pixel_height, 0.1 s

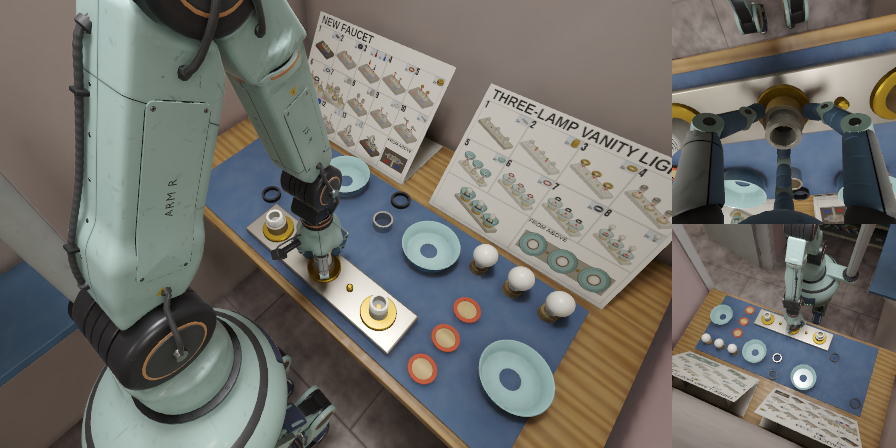R -57 668 370, 0 100 -1, -12 1 99, 49, tips 0 -33 146, 28 16 146, -28 16 146. Base. Camera 743, -4 82 57, 100 4 0

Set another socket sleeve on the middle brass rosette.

R322249106500499500519t500490500i508505500m492505500 B500500500
